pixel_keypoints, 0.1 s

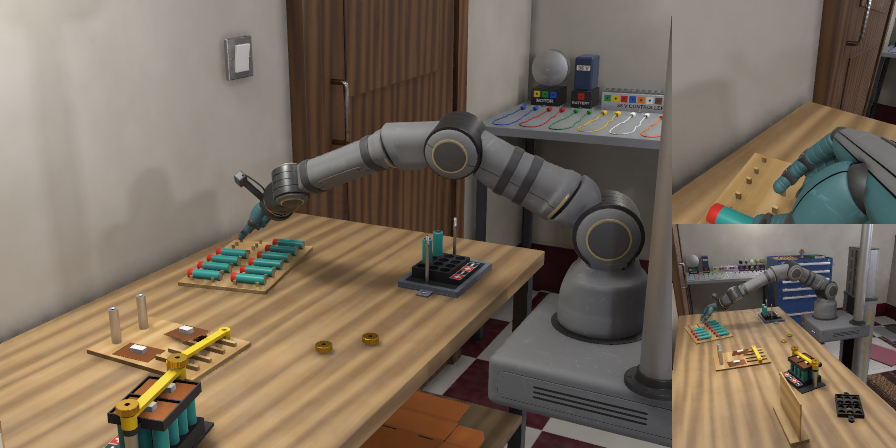R -173 15 1646, -62 66 42, 30 -30 91, 13, tips 13 22 105, 13 57 106, 5 37 62. Base. Camera 573, -3 -95 -30

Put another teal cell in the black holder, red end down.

R444463504403524506408517503t500500500i500500500m500500500 B500500500
